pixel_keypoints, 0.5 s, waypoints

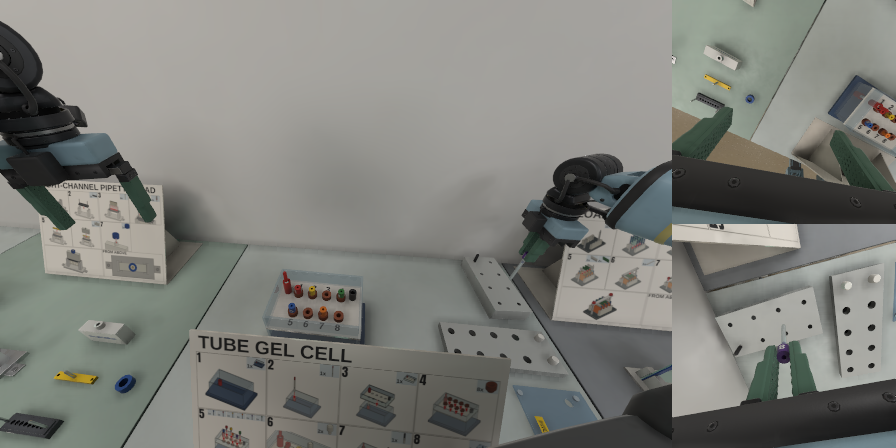R 468 73 545, 0 80 60, -12 60 -79, 14. L -367 -11 357, 0 80 60, 99 -10 13, 110. Base. Camera 1406, 0 -80 -60

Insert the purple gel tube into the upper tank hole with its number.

R649477349625543362628552377 L213373501 B500500500
